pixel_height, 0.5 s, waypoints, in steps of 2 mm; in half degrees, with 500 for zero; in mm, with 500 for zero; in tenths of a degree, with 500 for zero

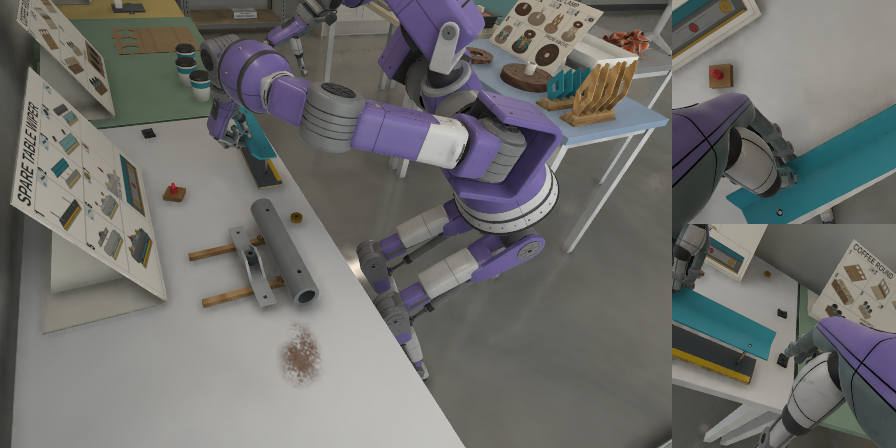R -89 471 1120, 0 100 0, -98 0 -21, 96, tips 15 -12 123, 21 106 124, 4 106 125, -13 107 122. L -155 547 897, 54 75 37, 70 -65 30, 0, tips 15 -37 124, 23 -53 126, 7 -53 124, -10 -38 58. Base. Camera 1428, 8 66 75, 99 -11 0

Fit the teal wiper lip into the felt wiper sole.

L243142434500500500499t503483493i498509496m499504498r501499500
